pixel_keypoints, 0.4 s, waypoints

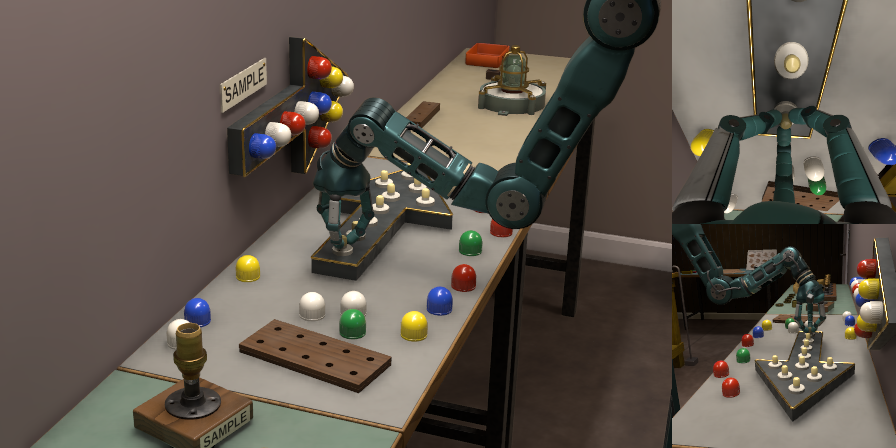R 10 23 1983, -1 91 41, 69 30 -66, 11, tips 0 -12 152, 13 8 152, -13 7 152. Base. Camera 887, 0 -91 -41

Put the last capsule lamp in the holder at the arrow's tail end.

R503416492495506494513517490t500489500i508504500m491504500 B500500500
